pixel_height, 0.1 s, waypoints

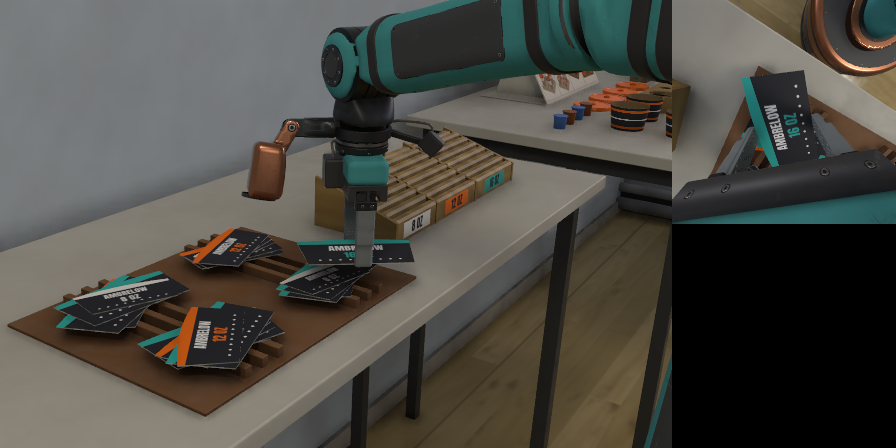R 36 375 954, 0 100 0, 14 0 -99, 75. Camera 430, 1 34 94, 100 -2 0

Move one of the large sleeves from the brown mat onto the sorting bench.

R396238055500570499493
